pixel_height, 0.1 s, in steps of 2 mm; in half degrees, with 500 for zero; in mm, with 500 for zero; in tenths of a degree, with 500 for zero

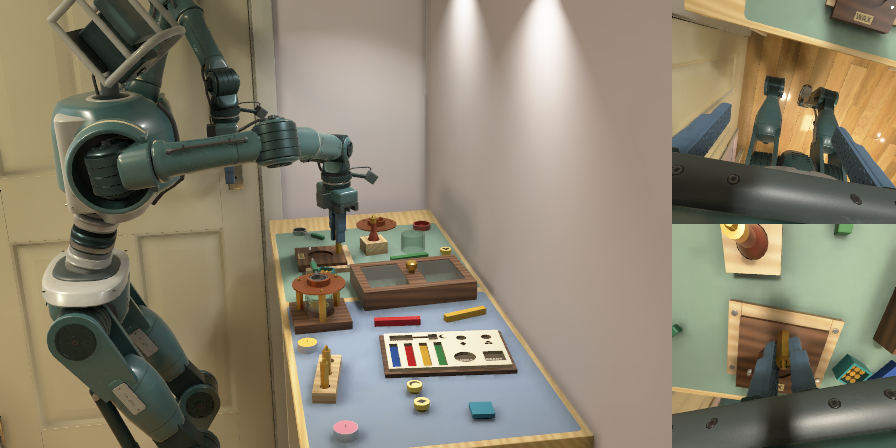R -16 672 1830, -1 100 0, 51 0 -86, 13. L -265 533 1911, 0 100 0, 13 0 -99, 110. Base. Camera 1594, -1 33 94, 100 3 0

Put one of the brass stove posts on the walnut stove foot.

R337236460499557500496 L229170530
